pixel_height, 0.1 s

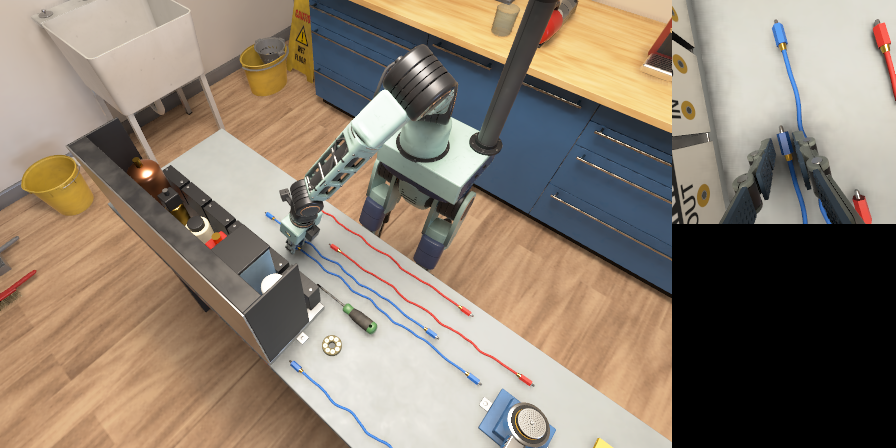R -133 952 593, -20 97 17, 64 0 77, 26. Base. Camera 976, -2 82 57, 100 2 0

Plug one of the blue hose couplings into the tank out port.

R295243024500500500474 B500500500
